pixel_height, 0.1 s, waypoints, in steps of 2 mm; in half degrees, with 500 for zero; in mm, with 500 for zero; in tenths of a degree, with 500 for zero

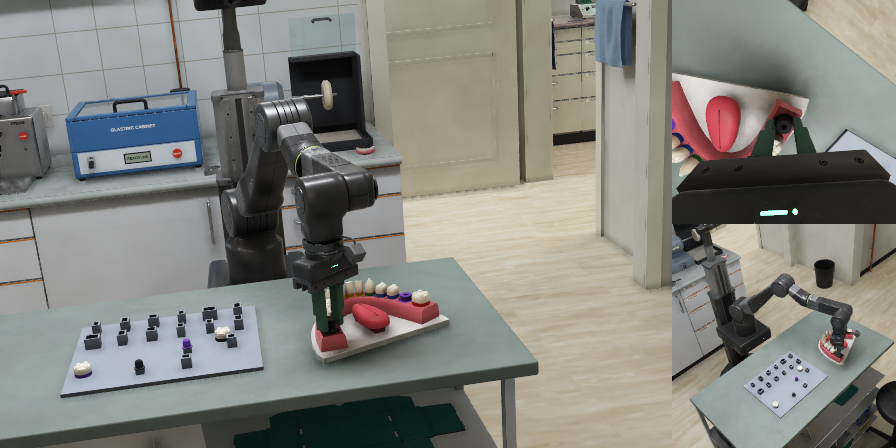R -64 626 1439, -1 100 0, -72 0 -70, 26. Base. Camera 1567, -3 30 95, 100 8 0

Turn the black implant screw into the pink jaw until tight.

R329319471500502500491 B500500500
